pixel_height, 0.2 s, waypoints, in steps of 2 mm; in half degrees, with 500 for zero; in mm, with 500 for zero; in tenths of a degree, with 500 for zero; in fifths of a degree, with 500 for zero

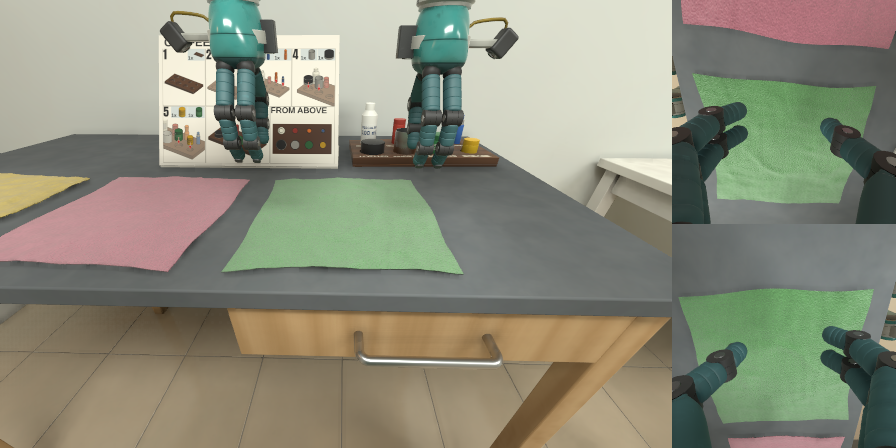R 114 97 363, 0 100 -1, -1 -1 -100, 65, tips 0 -42 145, 12 41 146, -12 41 146. L -113 92 369, 0 100 1, 0 -1 100, 64, tips 0 41 146, 12 -40 146, -12 -40 147. Base. Head 0 32. Camera 1061, 0 52 85, 100 0 0

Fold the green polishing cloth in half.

R418151477500500500501t500500500i500501500m500500500 L255146480500500500501t500500500i500500500m500500500 B500500500
